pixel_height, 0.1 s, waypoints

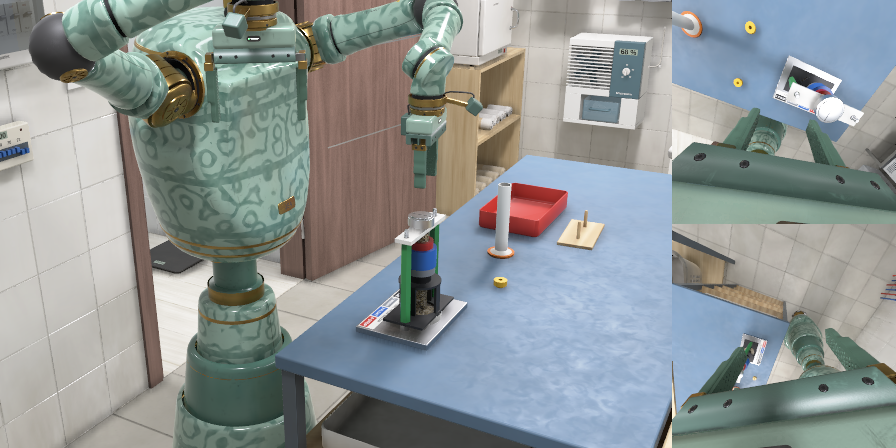R -115 282 1151, 0 100 0, -100 0 -3, 110. L 159 486 1469, 0 100 1, -36 1 -93, 66. Base. Camera 753, -1 37 93, 100 2 0

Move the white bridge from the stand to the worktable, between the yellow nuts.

R258111471500499500500 L422190258499515500500 B499500500
